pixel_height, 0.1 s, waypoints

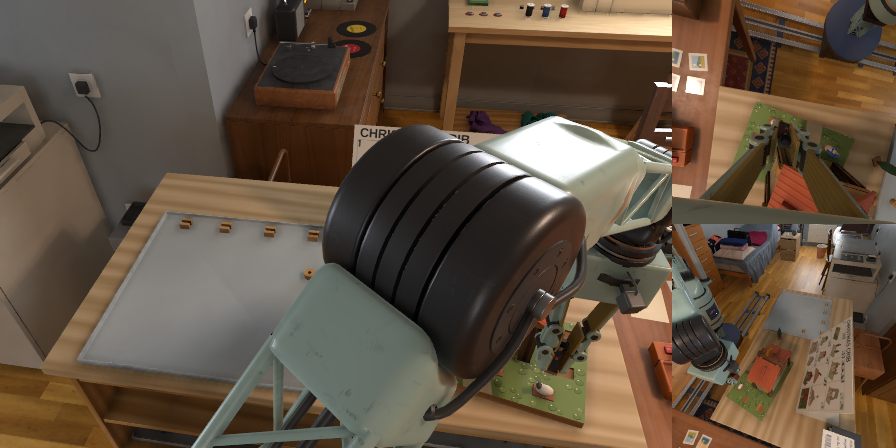R 341 754 509, -13 99 -7, -98 -12 13, 19. Base. Camera 888, -1 67 74, 100 2 0

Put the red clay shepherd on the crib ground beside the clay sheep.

R579356118502496497481 B500500500
